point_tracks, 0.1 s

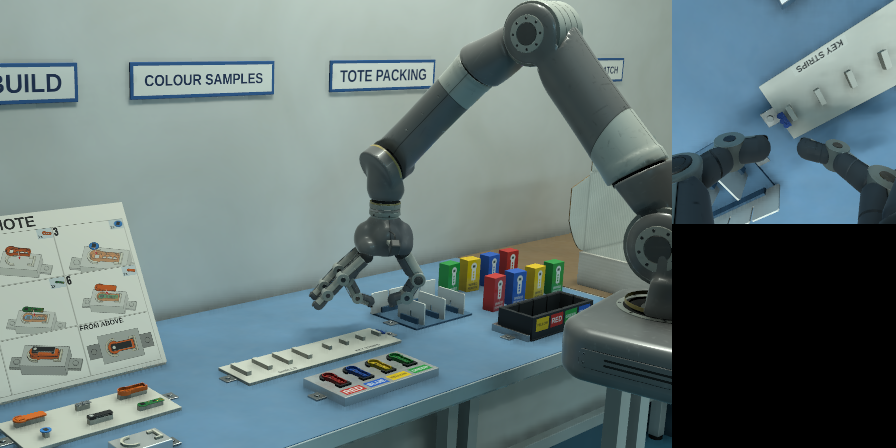R 87 156 1832, -3 97 22, -99 0 -12, 25, tips 0 -25 158, 30 125 157, 0 23 160, -30 125 157. Camera 605, 3 -98 -21
0: (382.4, 243.2, 1.805)
1: (391.3, 303.2, 1.835)
2: (368.5, 303.4, 1.829)
3: (0.000, -0.025, 0.158)
4: (0.030, 0.125, 0.157)
5: (0.000, 0.023, 0.160)
6: (-0.030, 0.125, 0.157)

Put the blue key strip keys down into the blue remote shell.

0: (382.5, 243.9, 1.805)
1: (391.7, 304.8, 1.828)
2: (368.4, 303.2, 1.834)
5: (0.000, 0.023, 0.161)
